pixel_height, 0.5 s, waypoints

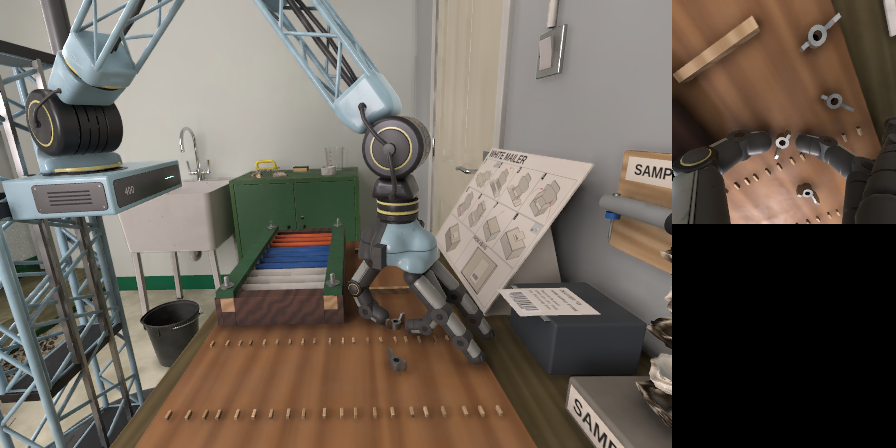R 82 306 489, 0 100 0, 83 0 -56, 28, tips 0 -27 158, 30 125 157, 0 24 160, -30 125 157. Camera 322, -1 27 96, 100 5 0

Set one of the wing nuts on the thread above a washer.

R396325015500500500488t500505500i500499501m500493500r500500500
